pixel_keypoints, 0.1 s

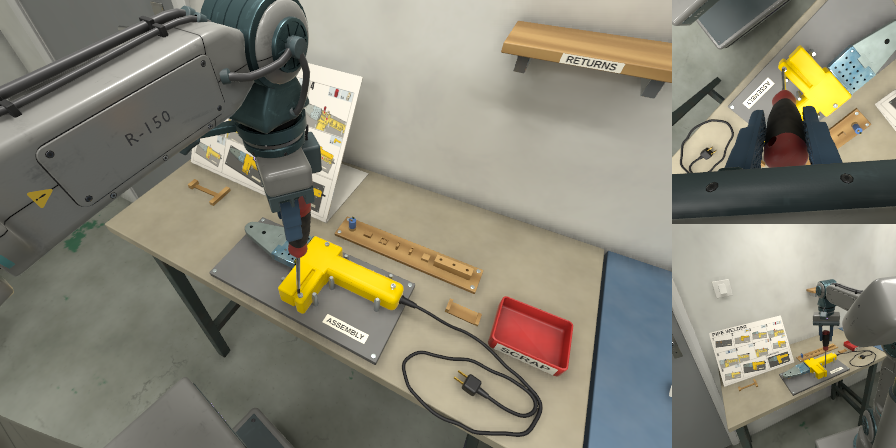R -61 -5 463, 3 68 74, -34 -69 64, 32. Camera 567, -3 -67 -74

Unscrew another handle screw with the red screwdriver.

R439377495448513503457477491
